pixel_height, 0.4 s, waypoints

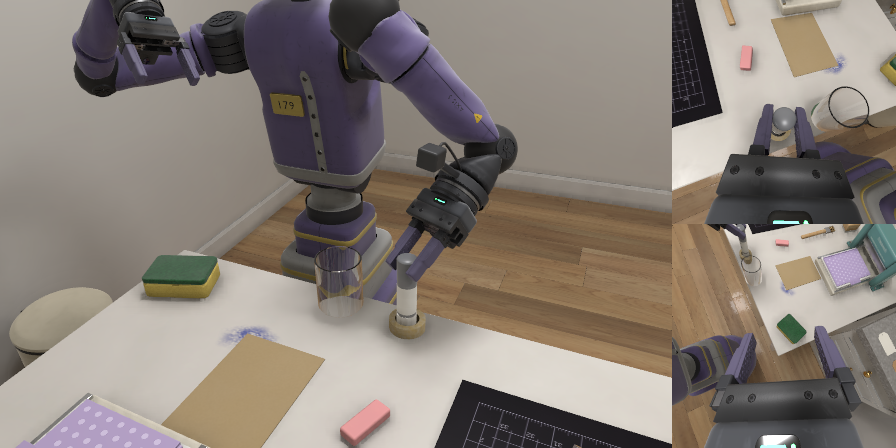R -244 174 753, 40 64 -66, -70 -25 -67, 68. L 63 361 535, -64 57 -51, -63 0 78, 24. Camera 459, -3 49 87, 100 6 0

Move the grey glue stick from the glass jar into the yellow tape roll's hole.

R166074285 L405270088501500499476
